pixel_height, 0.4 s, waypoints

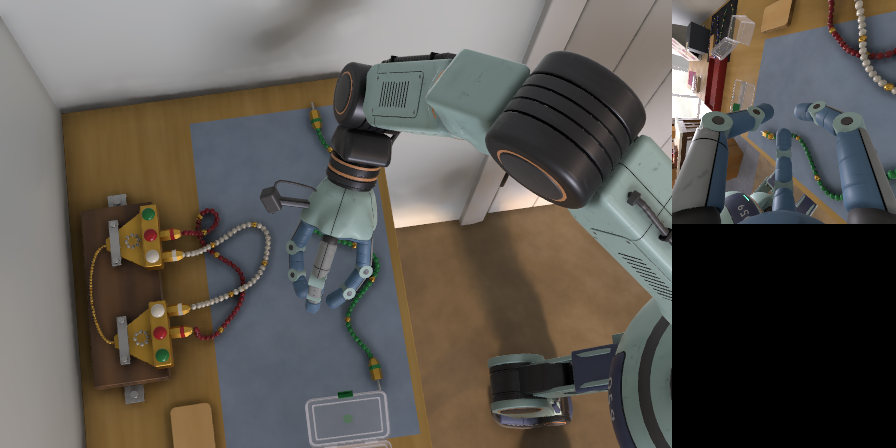R -14 1229 292, -26 60 -76, 18 80 57, 26, tips 0 -21 146, 19 11 147, -18 10 147. Base. Camera 1299, 1 96 30, 100 -1 0

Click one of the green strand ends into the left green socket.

R362323053506443499501t500500501i500500500m500500500 B500500500
